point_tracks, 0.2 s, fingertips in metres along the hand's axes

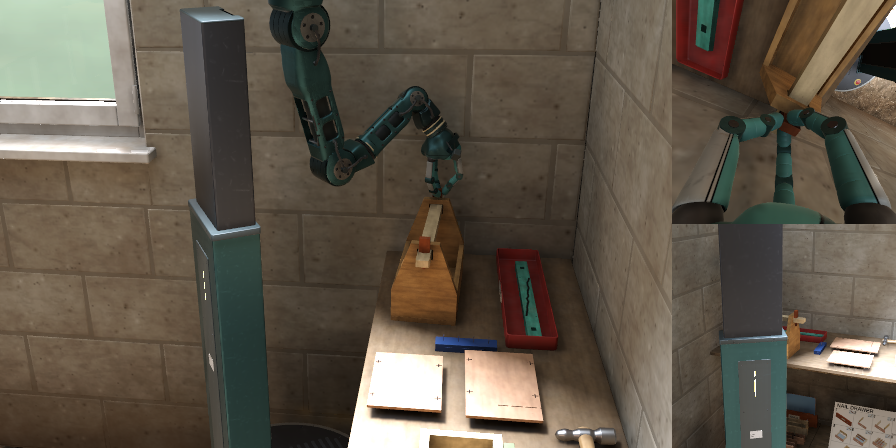R 268 -86 2034, 4 93 37, -97 -4 22, 7, tips 0 -9 149, 11 7 152, -12 7 152. Base. Camera 921, -1 -92 -38
0: (440.0, 144.1, 1.989)
1: (445.0, 189.5, 2.031)
2: (434.3, 189.1, 2.037)
3 thumb: (0.000, -0.009, 0.149)
4 index: (0.011, 0.007, 0.152)
5 middle: (-0.012, 0.007, 0.152)
base: (0.000, 0.000, 0.000)

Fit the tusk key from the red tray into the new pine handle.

0: (439.9, 142.2, 1.987)
1: (446.2, 187.7, 2.028)
2: (433.3, 187.3, 2.036)
3 thumb: (0.000, 0.007, 0.139)
4 index: (-0.020, -0.004, 0.131)
5 middle: (0.016, -0.009, 0.131)
